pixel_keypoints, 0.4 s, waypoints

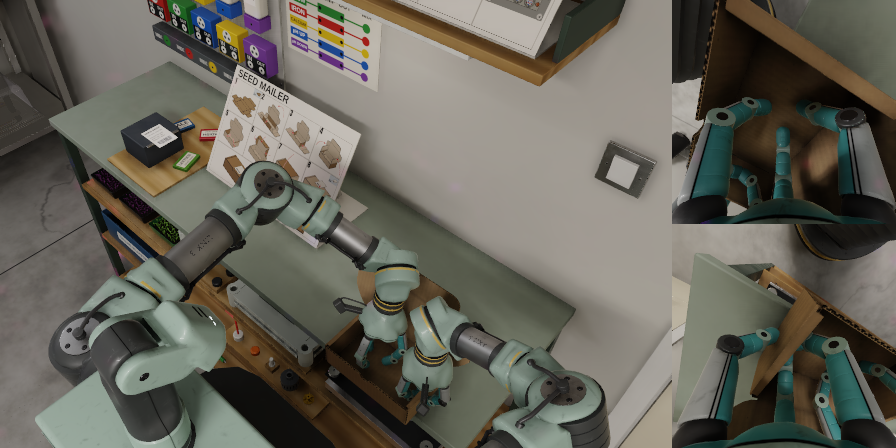R 165 330 1175, 0 69 72, -74 -49 46, 3, tips 0 -14 147, 5 5 139, -5 5 140. L 78 269 1245, -13 78 61, -30 -62 72, 34, tips 0 25 146, 22 -12 146, -21 -14 146. Base. Camera 1106, 0 -69 -72

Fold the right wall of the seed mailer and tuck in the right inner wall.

R591704501590759499577744502t500526483i483488487m517488486 L543634494530674500541710497t500506503i500500500m494497503 B500500500
